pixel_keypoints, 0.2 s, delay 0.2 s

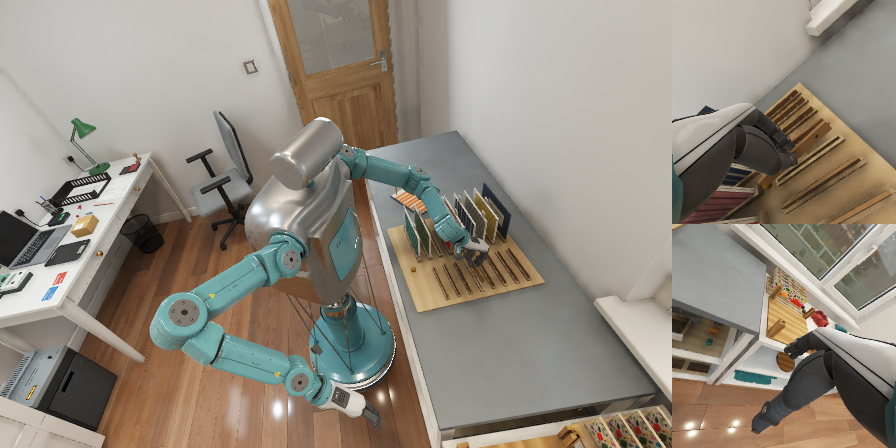R 50 480 831, 20 71 68, 91 13 -40, 96, tips 15 -12 123, 21 106 124, 4 106 125. L 502 143 1173, 16 74 65, -97 23 -2, 0, tips 15 -38 124, 21 -53 125, 4 -53 126. Base. Camera 1076, -20 -71 -68

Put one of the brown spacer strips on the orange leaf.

R510753500 L646480483634528458640526467t501493498i499505498m500503499 B500500500
